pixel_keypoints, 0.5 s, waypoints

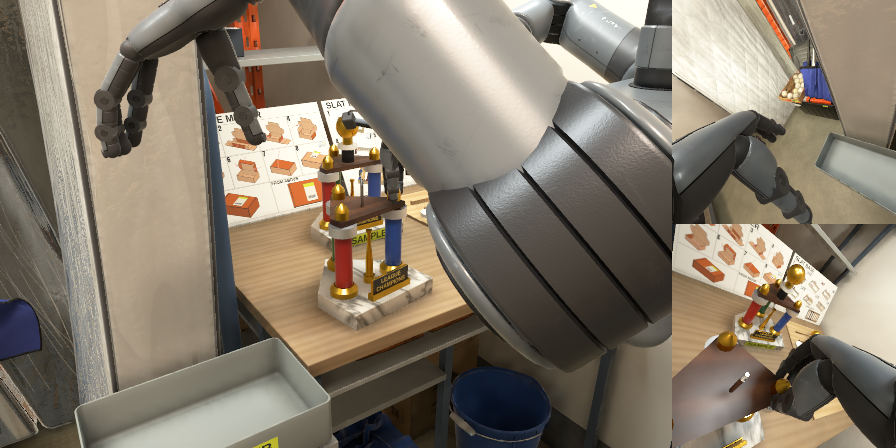R 106 -62 966, 4 92 38, 9 -39 92, 22, tips 17 27 124, 25 66 125, 6 65 125, -13 42 56. L -135 -83 482, 3 92 39, 100 -4 0, 96, tips 17 13 122, 29 -106 123, 6 -107 125, -18 -107 121. Base. Camera 509, -3 -93 -38

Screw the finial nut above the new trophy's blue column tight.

R557353500568453503545445497t500495500i501506500m500506500r500498509 L334154500 B500500500
